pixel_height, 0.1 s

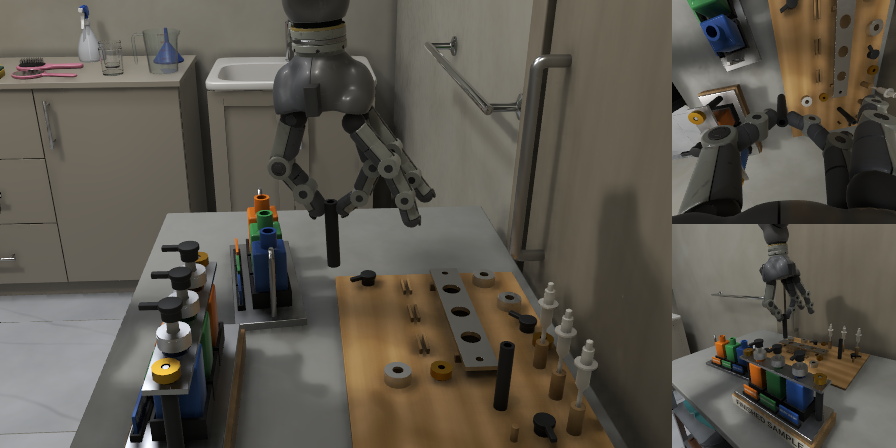R -5 320 758, 7 100 -1, 98 -7 -17, 9, tips 0 -20 174, 30 107 171, 0 13 175, -30 95 176. Camera 537, 0 42 91, 100 0 0

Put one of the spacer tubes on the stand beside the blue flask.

R297187218500490501491t500512495i500501499m500483493r500500500
